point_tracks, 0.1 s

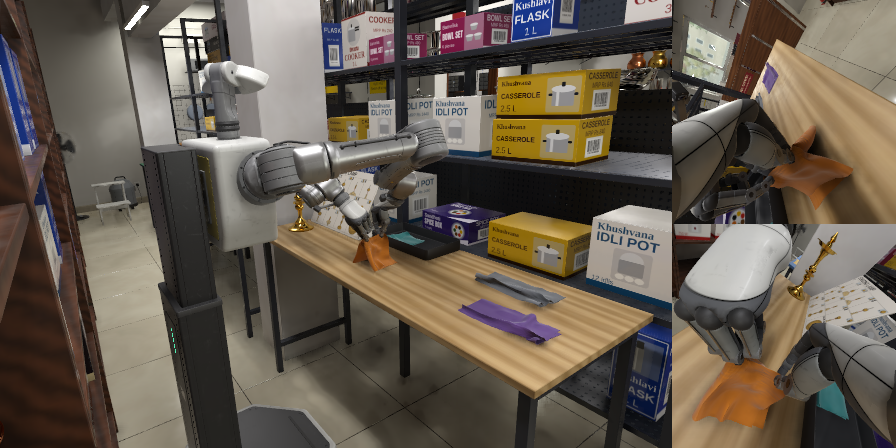R 166 36 1586, 1 97 26, -51 -22 83, 0, tips 18 44 133, 18 59 134, 7 49 68, -11 46 60. L 105 50 1548, 42 78 47, -54 -20 82, 0, tips 17 -43 136, 18 -58 136, 7 -49 68, -11 -47 61. Base. Camera 597, -6 -96 -28
0: (380.0, 201.1, 1.555)
1: (381.1, 233.2, 1.577)
2: (377.9, 232.0, 1.594)
3: (0.018, 0.044, 0.133)
4: (0.018, 0.059, 0.134)
5: (0.007, 0.049, 0.068)
6: (-0.011, 0.046, 0.060)
10: (350.7, 210.5, 1.492)
11: (362.3, 236.0, 1.556)
12: (365.6, 237.3, 1.540)
13: (0.017, -0.043, 0.136)
14: (0.018, -0.058, 0.136)
15: (0.007, -0.049, 0.068)
16: (-0.011, -0.047, 0.061)
base: (0.000, 0.000, 0.000)

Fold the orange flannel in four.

0: (381.0, 196.3, 1.553)
1: (382.0, 228.5, 1.576)
2: (378.8, 227.3, 1.593)
3: (0.019, 0.057, 0.127)
4: (0.020, 0.047, 0.129)
6: (-0.011, 0.046, 0.061)
10: (351.4, 205.8, 1.491)
11: (363.1, 231.4, 1.555)
12: (366.4, 232.6, 1.539)
13: (0.019, -0.056, 0.132)
14: (0.019, -0.049, 0.132)
15: (0.007, -0.048, 0.068)
16: (-0.011, -0.046, 0.061)
